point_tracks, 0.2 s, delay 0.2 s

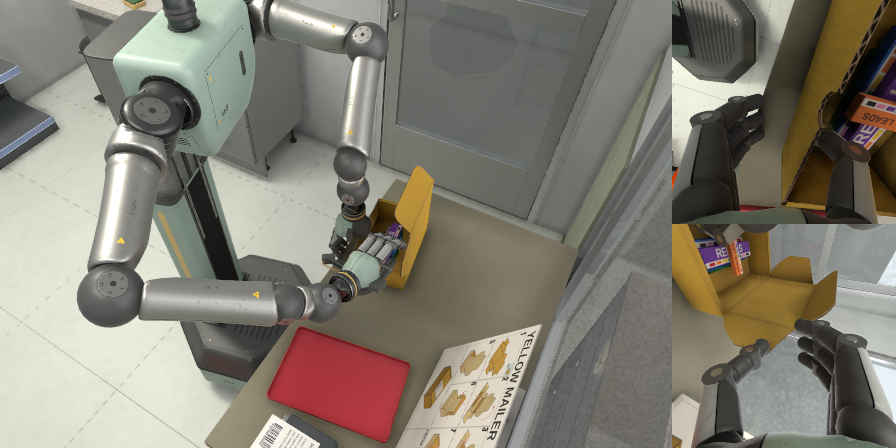R 121 65 1098, 64 -36 68, 2 -88 -48, 32, tips 0 -26 145, 23 21 146, 0 24 147, -23 24 147. L 49 71 1339, 4 65 76, 97 15 -18, 42, tips 0 30 145, 23 -30 146, 0 -30 146, -23 -30 147. Base. Camera 1934, -3 -64 -77
0: (356.6, 276.0, 1.016)
1: (389.0, 262.5, 1.110)
2: (390.7, 242.2, 1.085)
3: (0.000, -0.026, 0.145)
4: (0.023, 0.021, 0.146)
5: (0.000, 0.024, 0.147)
6: (-0.023, 0.024, 0.147)
10: (352.6, 220.1, 1.248)
11: (364.6, 251.2, 1.334)
12: (341.7, 247.5, 1.345)
13: (0.000, 0.030, 0.145)
14: (0.023, -0.030, 0.146)
15: (0.000, -0.030, 0.146)
16: (-0.023, -0.030, 0.147)
base: (0.000, 0.000, 0.000)

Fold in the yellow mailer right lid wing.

0: (356.7, 281.7, 1.006)
1: (387.2, 268.1, 1.105)
2: (389.8, 247.8, 1.079)
4: (0.023, 0.023, 0.146)
5: (0.000, 0.023, 0.147)
6: (-0.023, 0.023, 0.147)
10: (354.3, 224.3, 1.261)
11: (366.6, 255.5, 1.348)
12: (338.4, 249.8, 1.359)
13: (0.000, 0.045, 0.149)
16: (-0.023, -0.031, 0.147)
